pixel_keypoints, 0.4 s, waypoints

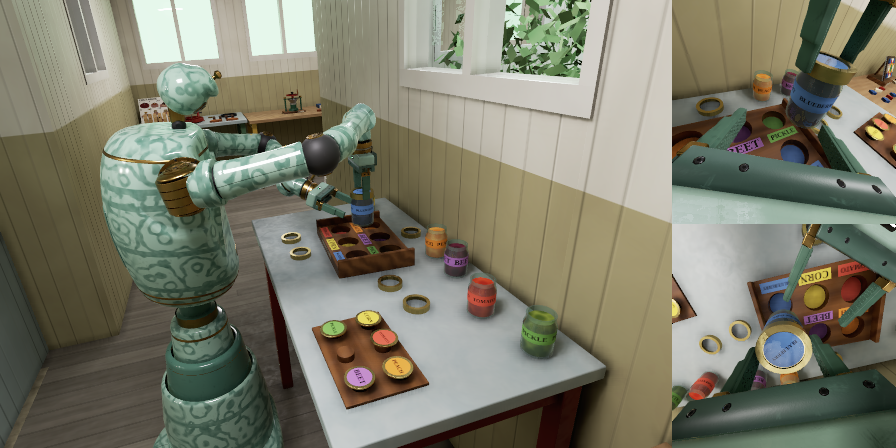R 77 -98 1274, 6 91 41, -25 -38 89, 70. L 36 -52 1358, 89 40 -21, -37 38 -85, 100. Base. Camera 662, -6 -92 -40

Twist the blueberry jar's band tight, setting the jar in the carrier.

R513420509521484513510471504 L489437565521461586523443585 B500500500
